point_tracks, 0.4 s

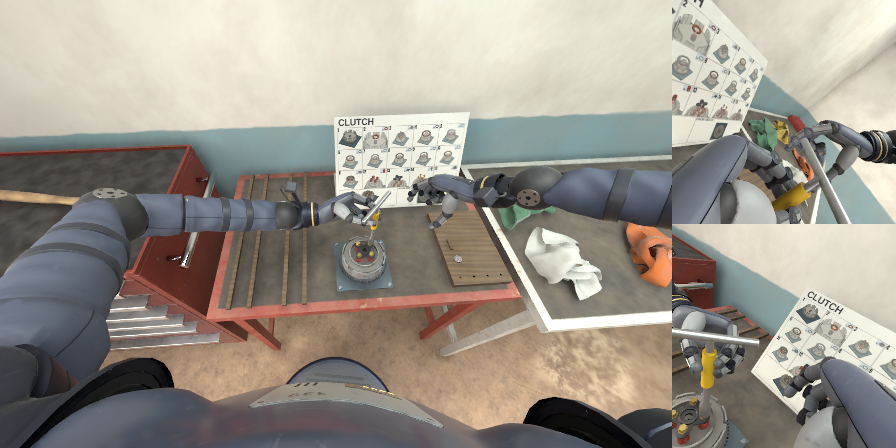R 205 -31 582, -36 56 74, -44 -80 40, 47, tips 15 4 123, 15 89 124, 6 44 74, -10 41 66, -22 39 60. L 90 -14 577, 84 44 -31, -54 69 -49, 9, tips 15 -34 124, 23 -58 125, 7 -59 125, -10 -43 56, -22 -41 51. Base. Camera 1474, 0 -58 -82
0: (456.7, 174.4, 0.493)
1: (428.4, 221.2, 0.569)
2: (412.2, 199.3, 0.595)
3: (0.015, 0.004, 0.123)
4: (0.015, 0.089, 0.124)
5: (0.006, 0.044, 0.074)
6: (-0.010, 0.041, 0.066)
7: (-0.022, 0.039, 0.060)
10: (330.7, 196.5, 0.614)
11: (370.1, 221.2, 0.570)
12: (375.8, 212.8, 0.584)
13: (0.015, -0.034, 0.124)
14: (0.023, -0.058, 0.125)
15: (0.007, -0.059, 0.125)
16: (-0.010, -0.043, 0.056)
17: (-0.022, -0.041, 0.051)
base: (0.000, 0.000, 0.000)

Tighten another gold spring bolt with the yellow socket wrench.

0: (456.8, 174.5, 0.493)
1: (428.4, 221.3, 0.569)
2: (412.2, 199.4, 0.595)
4: (0.014, 0.089, 0.124)
5: (0.006, 0.043, 0.074)
6: (-0.010, 0.041, 0.067)
7: (-0.021, 0.039, 0.060)
10: (331.1, 195.8, 0.612)
11: (371.4, 219.7, 0.572)
12: (375.2, 214.1, 0.582)
13: (0.017, -0.053, 0.117)
14: (0.022, -0.049, 0.122)
15: (0.005, -0.050, 0.121)
16: (-0.010, -0.044, 0.055)
17: (-0.021, -0.041, 0.051)
